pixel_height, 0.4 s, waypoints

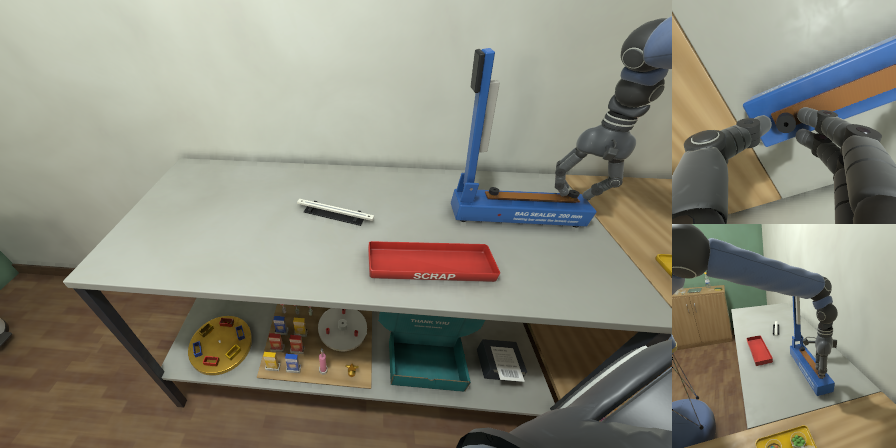R 649 487 706, 0 100 1, -86 -1 52, 32, tips 0 -28 176, 15 26 178, -15 27 178. Camera 590, 0 65 76, 100 1 0

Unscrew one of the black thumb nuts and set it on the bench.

R576189101500595500487t500509500i500493500m500493500
